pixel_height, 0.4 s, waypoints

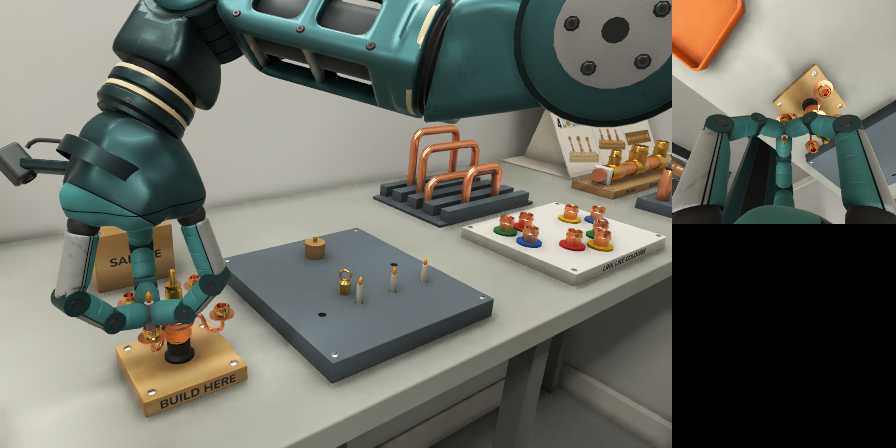R -136 220 347, 0 100 0, 62 0 79, 3, tips 0 -10 135, 9 5 136, -9 5 136. Camera 286, 1 36 93, 100 -4 0

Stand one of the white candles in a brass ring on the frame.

R149321065500500500505t500498500i502501500m498501500
